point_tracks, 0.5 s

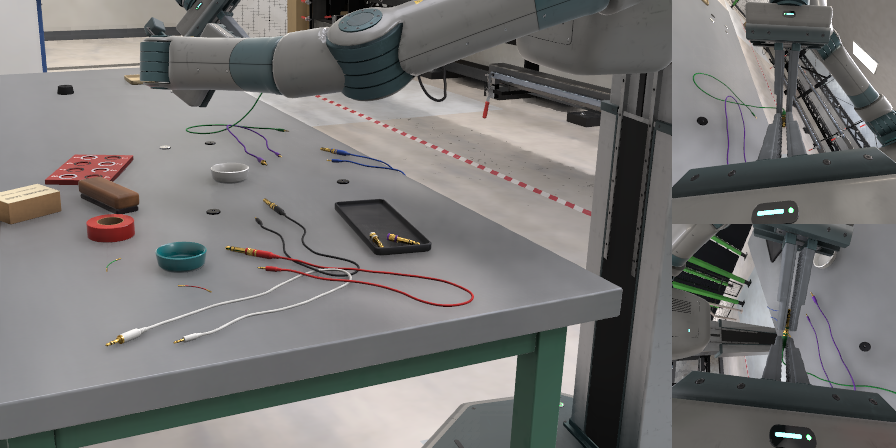R -138 -280 1610, 64 74 -21, -65 66 38, 7. L -148 -269 1574, 41 -12 91, 51 -79 -33, 8. Base. Camera 387, 1 -95 -32
0: (216.2, 18.4, 1.635)
1: (262.0, 59.7, 1.605)
2: (252.6, 70.9, 1.616)
10: (213.0, 65.4, 1.465)
11: (253.6, 61.1, 1.569)
12: (245.7, 75.0, 1.578)
base: (0.000, 0.000, 0.000)

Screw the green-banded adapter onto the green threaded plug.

0: (216.3, 18.5, 1.635)
1: (261.1, 61.1, 1.606)
2: (254.1, 69.5, 1.614)
10: (212.7, 66.4, 1.465)
11: (256.2, 70.2, 1.569)
12: (242.3, 66.0, 1.579)
